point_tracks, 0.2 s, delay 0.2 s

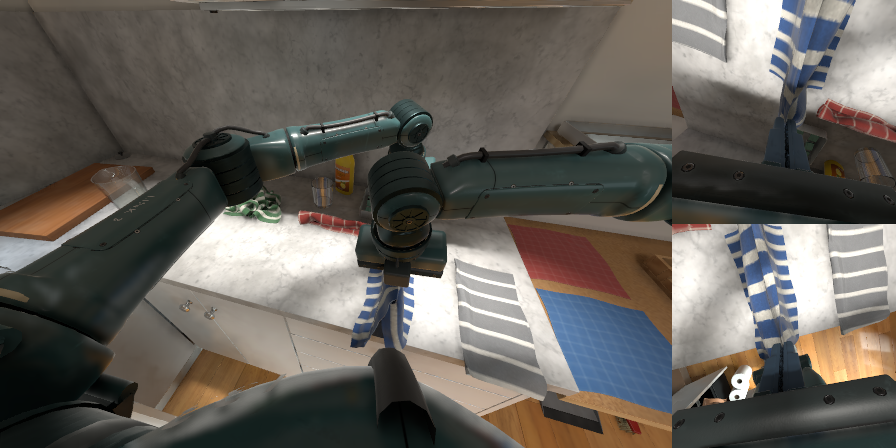R 106 92 381, 20 59 78, 95 8 -31, 2. L 165 -53 547, 21 56 80, -95 -7 29, 2. Base. Head 12 42. Camera 1431, 0 -74 -67
0: (398.7, 239.9, 0.288)
1: (390.6, 276.3, 0.385)
2: (404.0, 278.3, 0.378)
10: (404.9, 163.2, 0.451)
11: (398.1, 201.2, 0.550)
12: (407.4, 201.6, 0.544)
base: (0.000, 0.000, 0.000)
head: (0.209, 0.733)

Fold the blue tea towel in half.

0: (437.0, 231.8, 0.258)
1: (422.1, 272.3, 0.355)
2: (438.3, 274.0, 0.347)
10: (427.2, 151.7, 0.423)
11: (418.9, 193.6, 0.521)
12: (429.8, 193.3, 0.513)
head: (0.211, 0.733)
